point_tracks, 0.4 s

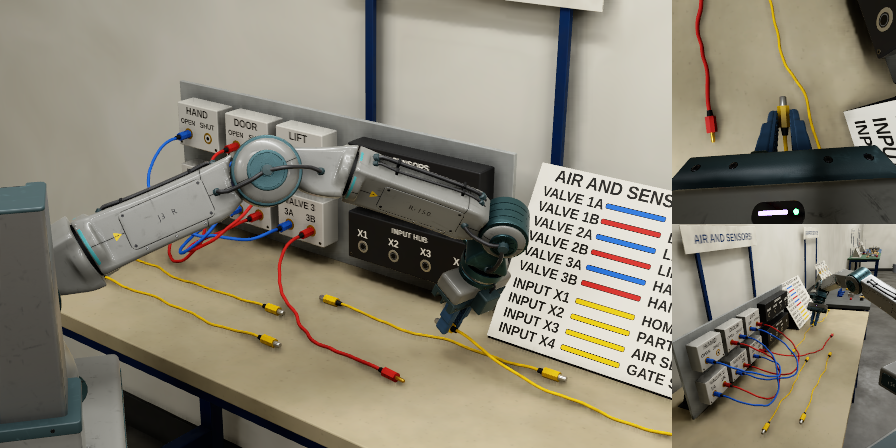R 179 155 1763, -28 67 68, 79 -24 57, 14. Base. Camera 847, -1 -93 -36
0: (476.9, 272.7, 1.681)
1: (440.8, 324.8, 1.753)
2: (456.3, 318.6, 1.772)
base: (0.000, 0.000, 0.000)

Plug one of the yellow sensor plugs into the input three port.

0: (453.7, 255.0, 1.689)
1: (429.9, 303.5, 1.775)
2: (441.2, 301.3, 1.782)
base: (0.000, 0.000, 0.001)
